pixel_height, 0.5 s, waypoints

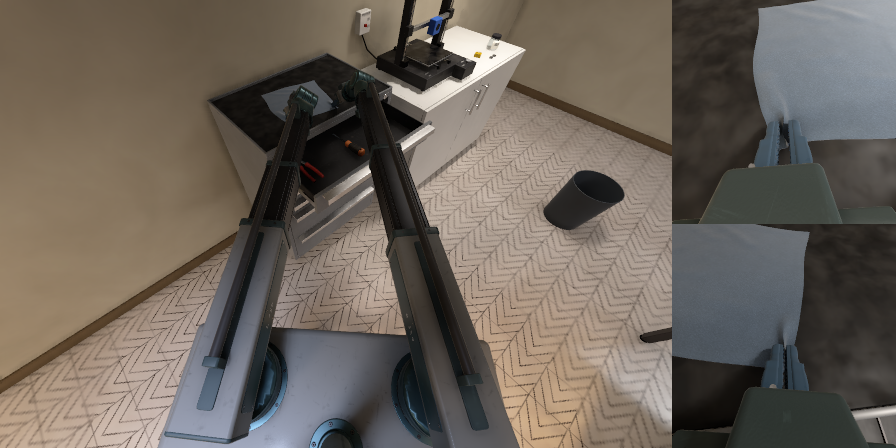R -4 611 1022, -38 68 62, 85 0 52, 2. L -183 611 921, -37 68 63, 86 -1 50, 9. Camera 735, 0 83 56, 100 0 0

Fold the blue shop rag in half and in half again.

R334101129505500502501 L289116129504499503495
